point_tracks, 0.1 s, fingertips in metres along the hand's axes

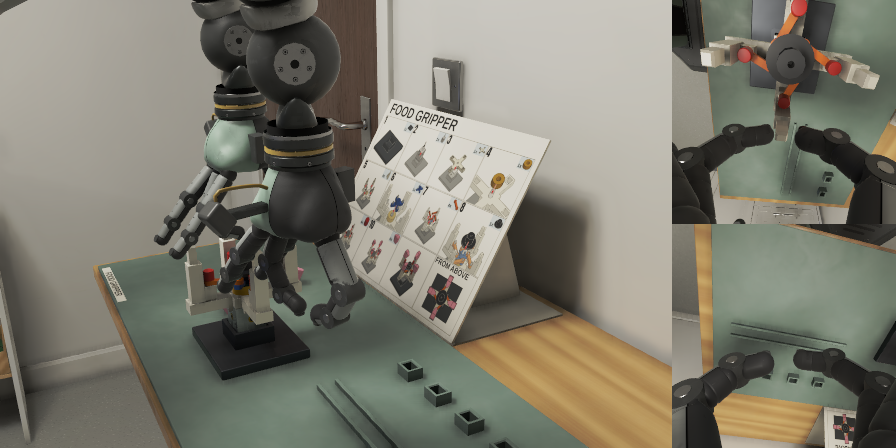R -25 86 673, 4 95 32, -66 -21 72, 14, tips 0 -17 129, 23 102 129, 0 15 131, -23 102 129. L -104 13 893, 4 95 32, 88 -19 45, 16, tips 0 18 130, 23 -103 129, 0 -16 132, -23 -99 133. Base. Camera 479, -4 -95 -32
0: (300.6, 191.3, 0.634)
1: (320.2, 322.4, 0.660)
2: (296.3, 311.0, 0.685)
3 thumb: (0.000, -0.017, 0.129)
4 index: (0.023, 0.102, 0.129)
5 middle: (0.000, 0.015, 0.131)
6 ring: (-0.023, 0.102, 0.129)
10: (242.1, 137.0, 0.855)
11: (263.4, 230.8, 0.901)
12: (236.2, 236.5, 0.885)
13 thumb: (0.000, 0.018, 0.130)
14 index: (0.023, -0.103, 0.129)
15 middle: (0.000, -0.016, 0.132)
16 ring: (-0.023, -0.099, 0.133)
base: (0.000, 0.000, 0.000)

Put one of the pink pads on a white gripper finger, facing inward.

0: (300.7, 191.3, 0.634)
1: (320.4, 322.4, 0.660)
2: (296.4, 311.0, 0.685)
6 ring: (-0.023, 0.102, 0.130)
10: (242.0, 137.1, 0.855)
11: (287.6, 225.8, 0.916)
12: (210.1, 242.1, 0.871)
13 thumb: (0.000, 0.061, 0.148)
14 index: (0.023, -0.102, 0.130)
15 middle: (0.000, -0.057, 0.149)
16 ring: (-0.023, -0.102, 0.129)
